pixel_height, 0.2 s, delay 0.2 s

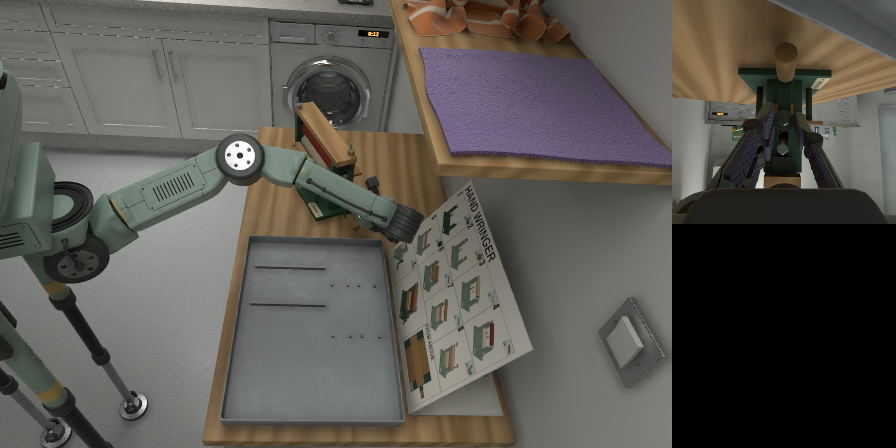R 100 791 865, -36 50 79, -90 2 -43, 24. Base. Camera 890, 5 71 70, 100 -7 0

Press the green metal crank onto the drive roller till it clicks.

R351199099501500498476 B500500500
